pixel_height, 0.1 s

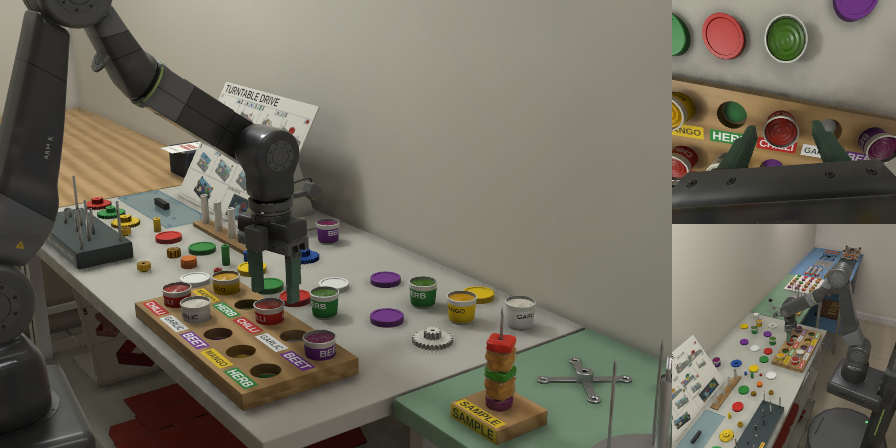R -109 551 1363, 0 100 -1, 75 -1 -66, 68. Base. Camera 629, -1 31 95, 100 2 0

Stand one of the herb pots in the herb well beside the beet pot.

R302278087500500500500 B500500500
